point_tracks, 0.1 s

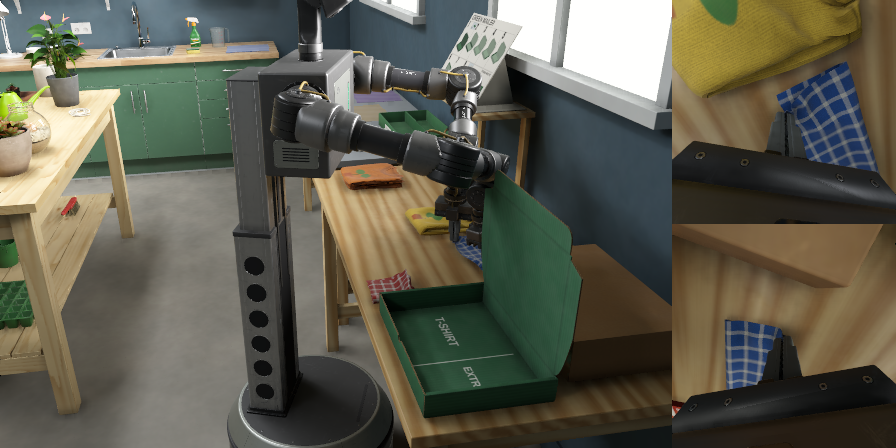R 413 105 1717, 16 89 42, -75 39 -54, 2. L 353 37 1889, 6 87 49, 91 15 -38, 2. Base. Camera 1658, -2 -91 -41
0: (484.6, 222.1, 1.667)
1: (489.9, 260.0, 1.723)
2: (485.0, 263.4, 1.711)
10: (454.5, 199.6, 1.830)
11: (456.8, 235.8, 1.885)
12: (449.7, 234.7, 1.893)
base: (0.000, 0.000, 0.000)

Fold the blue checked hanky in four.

0: (487.4, 217.3, 1.661)
1: (492.4, 255.4, 1.717)
2: (487.8, 258.6, 1.707)
10: (456.3, 194.1, 1.829)
11: (459.0, 230.7, 1.882)
12: (452.2, 229.8, 1.890)
